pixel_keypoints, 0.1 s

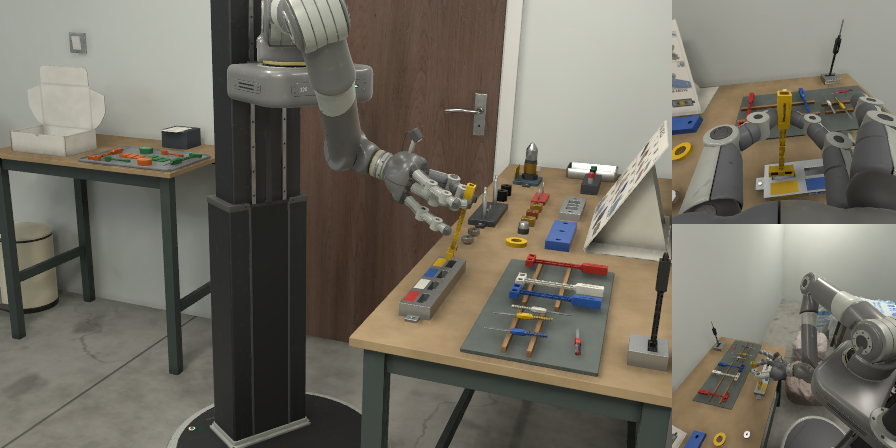R 259 -50 1563, 86 40 -33, -47 34 -81, 10, tips 0 -19 175, 30 95 176, 0 14 178, -30 95 176. Base. Camera 556, 2 -96 -28

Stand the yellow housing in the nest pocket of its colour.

R569433504622462500619467505t500524489i500500499m500464480r500500500 B500500500
